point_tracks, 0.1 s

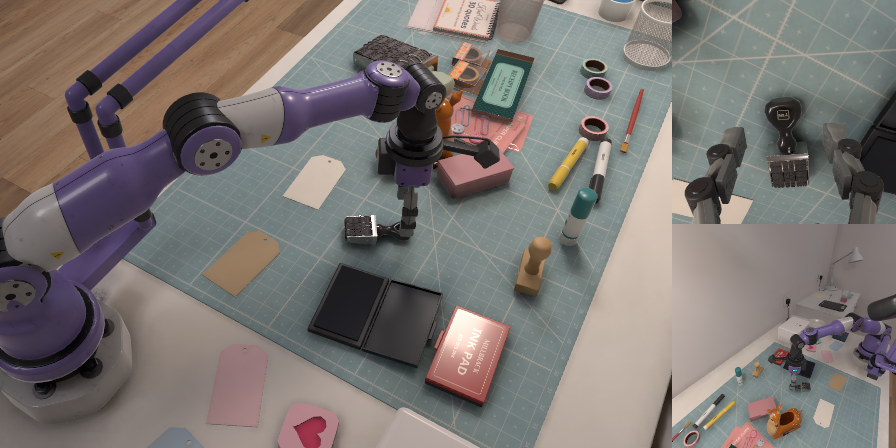R 95 -19 869, 0 64 77, -1 77 -64, 54. Camera 715, 0 -63 -77
0: (413.2, 144.8, 0.777)
1: (403.1, 189.1, 0.893)
2: (406.0, 230.4, 0.846)

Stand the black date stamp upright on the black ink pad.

0: (412.1, 152.7, 0.787)
1: (401.9, 195.6, 0.903)
2: (405.5, 236.7, 0.856)
